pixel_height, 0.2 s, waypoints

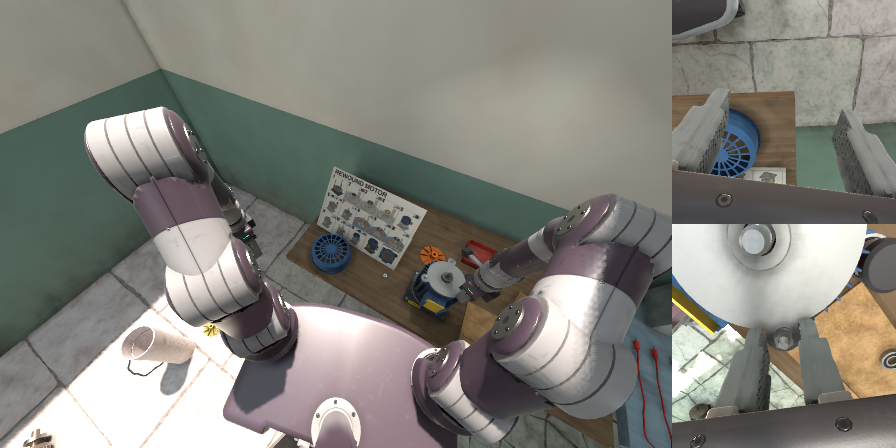R 411 715 222, 1 100 0, 88 -1 47, 26. L -274 616 346, 0 100 1, -72 0 69, 80. Base. Camera 914, 0 82 57, 100 0 0

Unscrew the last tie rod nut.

R464294197500500500500 L248245298 B500500500
